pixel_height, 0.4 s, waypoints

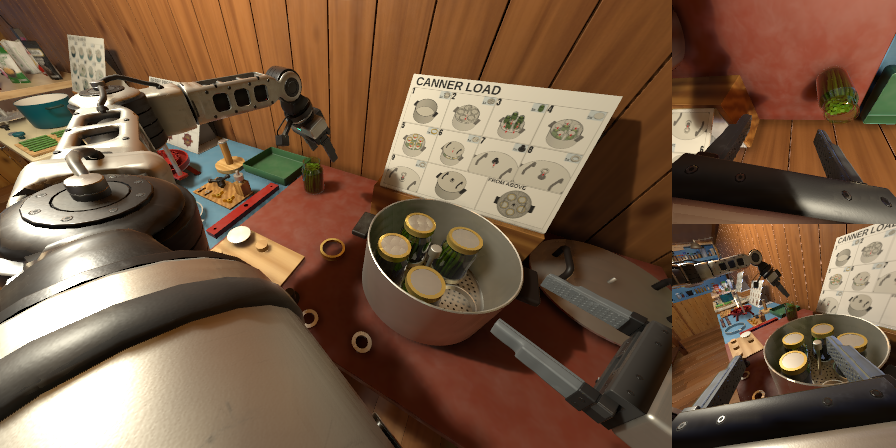R 240 264 123, -51 17 84, 85 0 52, 105. L -38 307 611, 36 88 31, -66 0 75, 82. Base. Head 49 45. Camera 519, 0 70 71, 100 0 0

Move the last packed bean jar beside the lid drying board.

R532306255 L310150176509433494500 B500500500
